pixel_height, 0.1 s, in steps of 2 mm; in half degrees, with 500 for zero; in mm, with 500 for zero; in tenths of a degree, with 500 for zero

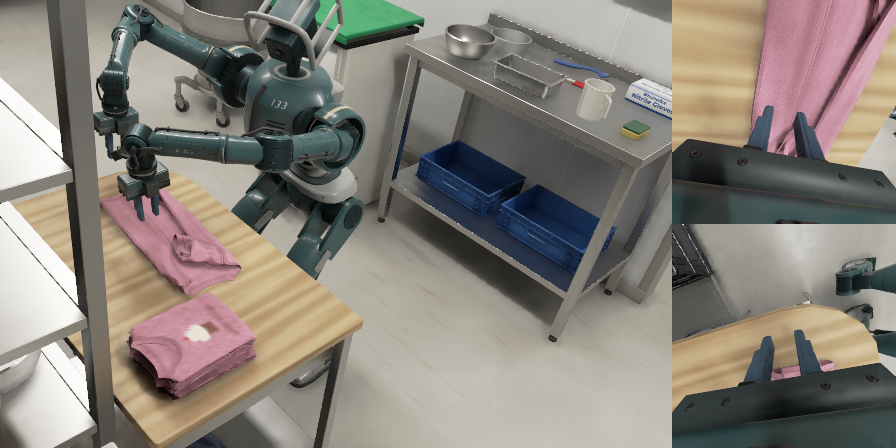R -462 1016 1637, -1 100 -1, 77 1 64, 28. L -318 1008 1366, 7 100 7, 76 -10 64, 28. Base. Camera 1892, 8 58 81, 99 -14 0

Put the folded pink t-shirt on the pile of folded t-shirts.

R116151438 L147212442 B499476501
